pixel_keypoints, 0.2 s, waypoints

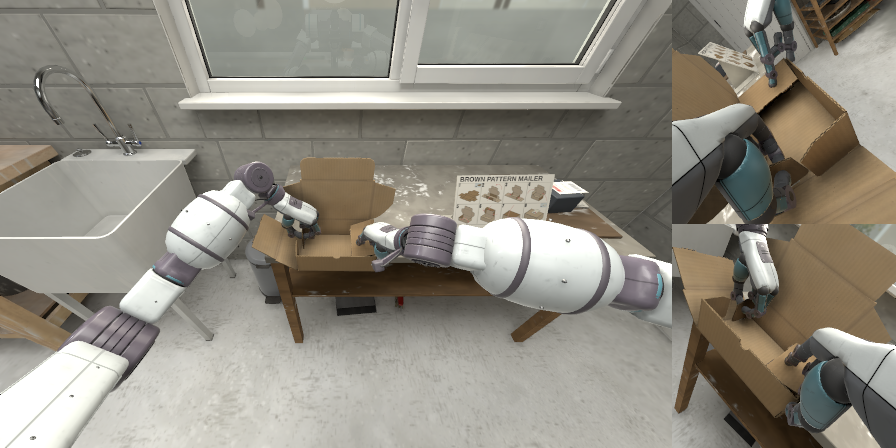R 104 101 657, -3 67 74, -34 -71 62, 22, tips 5 50 149, 31 131 153, 8 54 93. L -103 42 772, 0 66 75, -100 -1 1, 0, tips 25 -44 133, 28 -63 134, 9 -56 77. Base. Head 0 43. Camera 1361, 0 -73 -68

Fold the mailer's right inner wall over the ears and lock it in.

R543511506539560508533545501t499500499i499500500m500500500 L464486515464523513473523513t502480490i504517489m500501501 B500500500
